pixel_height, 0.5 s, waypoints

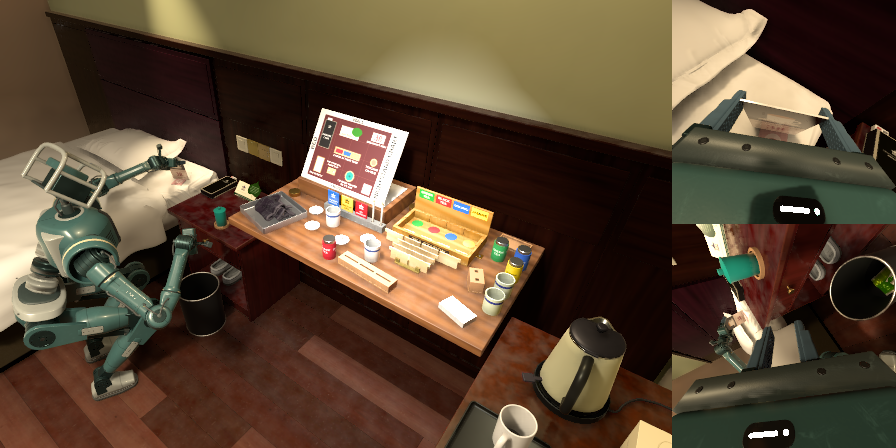R -631 1160 1532, -13 55 82, 9 83 -54, 30. L -920 1114 2216, 14 42 90, 99 1 -15, 100. Base. Camera 1239, 0 57 82, 100 0 0

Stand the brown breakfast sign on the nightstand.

R194239079 L172162126500499500496 B500500500
